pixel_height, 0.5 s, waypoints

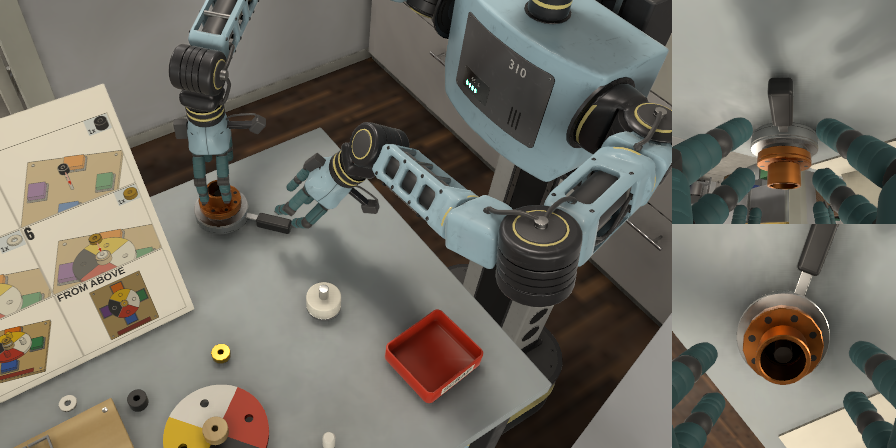R -190 839 805, 0 100 0, 6 0 -100, 81, tips 19 -49 131, 19 48 131, -19 48 131, -19 -48 131. L -54 862 762, -59 79 19, -31 0 -95, 39, tips 19 27 131, 19 -27 131, -19 -27 131, -19 27 131. Camera 945, 1 77 64, 100 -2 0

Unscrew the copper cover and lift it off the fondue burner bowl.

R219197046500501500499t500500500i500500500m500500500r500500500 L278218026500496500501t500500500i500500500m500500500r500500500
